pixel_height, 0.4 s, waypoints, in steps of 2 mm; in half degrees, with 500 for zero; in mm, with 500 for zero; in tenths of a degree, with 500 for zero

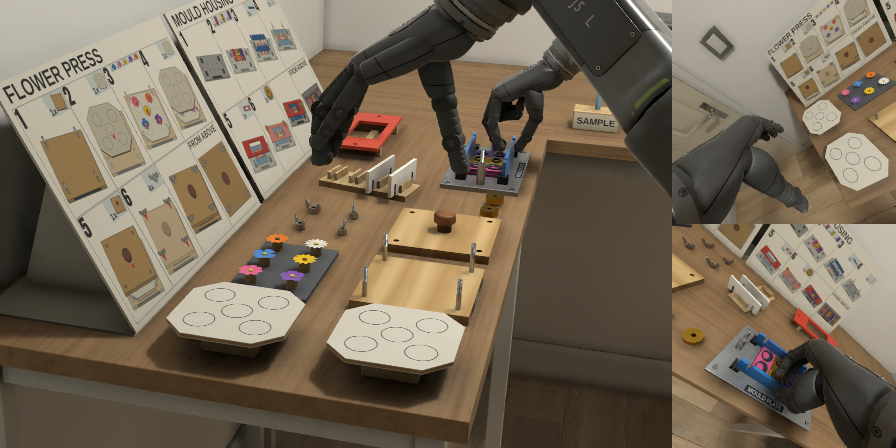R 293 489 1607, -4 100 1, -97 -4 24, 12, tips 15 33 124, 24 60 125, 6 60 125, -10 42 62, -22 40 56. L 59 282 885, 0 100 0, 97 0 -26, 96, tips 15 12 123, 21 -106 124, 4 -106 125, -13 -107 122, -28 -104 102. Base. Camera 1340, 1 37 93, 100 -3 0

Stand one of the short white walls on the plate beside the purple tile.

R506125441500500500501t500500500i499501500m500499500r500500503l501499504 L392153529500500500500 B500500500
